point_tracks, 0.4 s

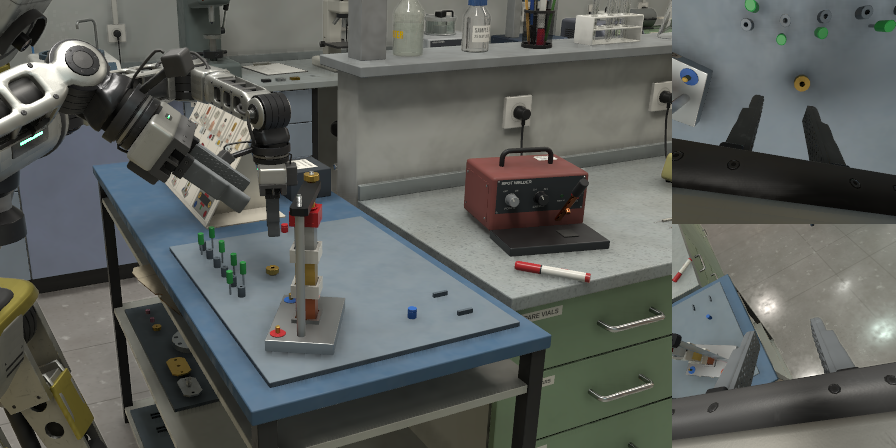R -111 -37 866, 78 55 29, 11 34 -93, 55. L -114 2 1410, 0 94 34, -13 -34 93, 43. Base. Camera 607, 0 -94 -34
0: (144.2, 126.3, 0.831)
1: (236.1, 180.0, 0.901)
2: (235.3, 200.1, 0.831)
10: (270.1, 160.1, 1.369)
11: (271.3, 218.3, 1.439)
12: (273.0, 229.9, 1.381)
base: (0.000, 0.000, 0.000)

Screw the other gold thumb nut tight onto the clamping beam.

0: (144.1, 126.4, 0.831)
1: (236.1, 180.2, 0.901)
2: (235.2, 200.2, 0.831)
10: (269.0, 182.5, 1.410)
11: (268.9, 238.0, 1.480)
12: (273.3, 250.0, 1.422)
